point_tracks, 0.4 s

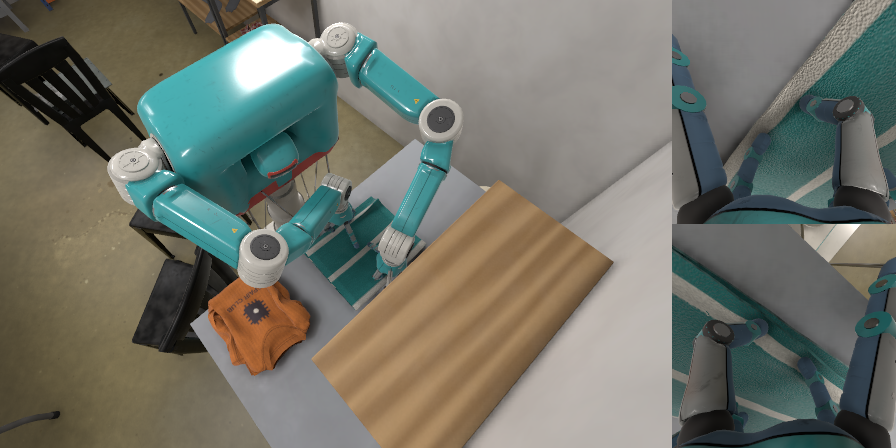R 14 2 1027, 7 44 89, 84 -51 19, 44, tips 0 -29 123, 93 0 111, 0 29 123, -92 0 112. L 158 139 954, 7 43 90, -83 52 -19, 44, tips 0 28 123, 97 0 108, 0 -29 123, -96 0 108. Base. Camera 949, -7 -42 -90
0: (337.2, 205.4, 0.920)
1: (331.0, 228.9, 1.021)
2: (347.9, 218.7, 1.033)
3: (0.000, -0.029, 0.123)
4: (0.093, 0.000, 0.111)
5: (0.000, 0.029, 0.123)
6: (-0.092, 0.000, 0.112)
10: (391.8, 256.2, 0.846)
11: (379.4, 275.7, 0.948)
12: (396.6, 263.9, 0.960)
13: (0.000, 0.028, 0.123)
14: (0.097, 0.000, 0.108)
15: (0.000, -0.029, 0.123)
16: (-0.096, 0.000, 0.108)
base: (0.000, 0.000, 0.000)

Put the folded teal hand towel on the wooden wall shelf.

0: (337.1, 206.1, 0.924)
1: (331.9, 228.9, 1.026)
2: (346.8, 219.9, 1.037)
3: (0.000, -0.025, 0.122)
4: (0.095, 0.000, 0.109)
5: (0.000, 0.023, 0.122)
6: (-0.094, 0.000, 0.110)
10: (391.4, 256.8, 0.851)
11: (379.1, 276.1, 0.953)
12: (396.3, 264.3, 0.965)
13: (0.000, 0.029, 0.123)
16: (-0.097, 0.000, 0.109)
